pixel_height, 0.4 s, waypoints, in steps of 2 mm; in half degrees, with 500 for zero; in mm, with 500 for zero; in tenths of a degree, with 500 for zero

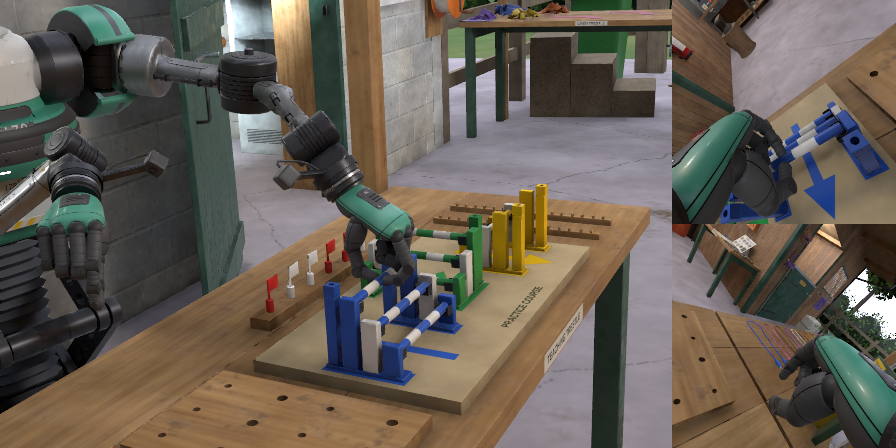R -303 373 969, 9 91 -41, 18 -42 -89, 12, tips 15 28 124, 15 66 125, 6 43 74, -10 40 66, -21 39 60. L 36 442 1127, 0 100 0, -88 0 47, 1, tips 18 -35 106, 19 -57 107, 6 -45 63, -10 -42 56, -22 -42 51. Base. Camera 1345, -2 30 95, 100 6 0

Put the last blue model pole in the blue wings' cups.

R095296486500500500499t500500500i500500500m500500500r500500500l500500500 L382291448500500500499t501496498i501504498m500500500r499500500l501501501 B500500500
